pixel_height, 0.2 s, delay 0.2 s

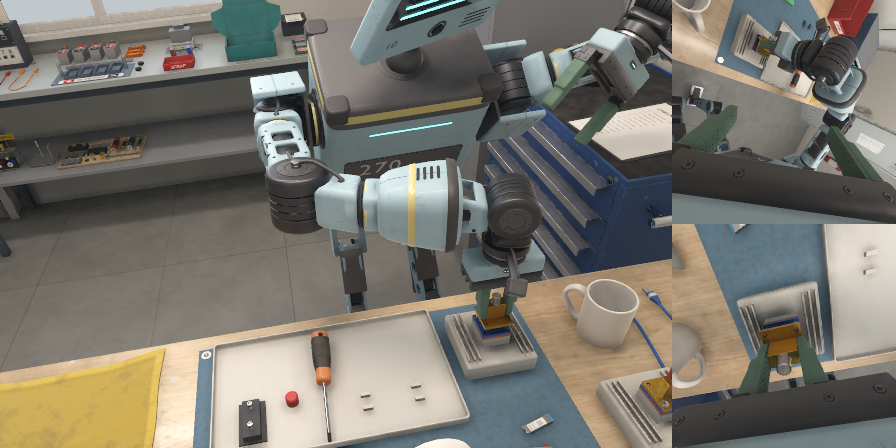R 214 637 576, 0 100 1, -99 1 -16, 32. L 332 376 718, -64 71 -29, -64 -70 -30, 110. Base. Camera 740, -4 61 79, 100 7 0

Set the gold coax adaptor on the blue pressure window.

R493309099500500500492 L568118363
